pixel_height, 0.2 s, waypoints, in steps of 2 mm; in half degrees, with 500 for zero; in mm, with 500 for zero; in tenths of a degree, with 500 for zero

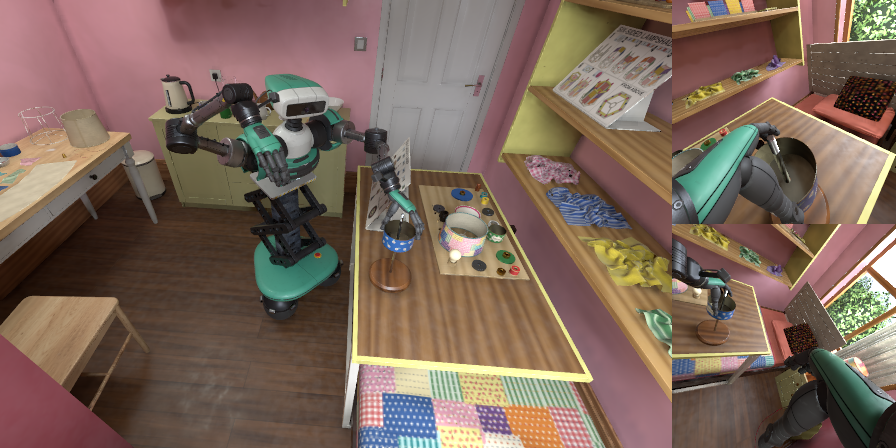R -164 479 798, 0 100 0, 70 0 -71, 96, tips 15 -12 123, 21 106 124, 4 106 125, -13 107 122, -28 104 102. L 229 692 794, -15 90 -40, -88 6 48, 96, tips 9 8 123, 21 -117 117, 3 -107 122, -15 -102 121, -28 -115 95. Base. Camera 1705, 2 64 77, 100 -3 0

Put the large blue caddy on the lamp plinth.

R272170613500500500500 L395242481500500500494t499490502i500500500m501508501r500505501l500500500 B500500500
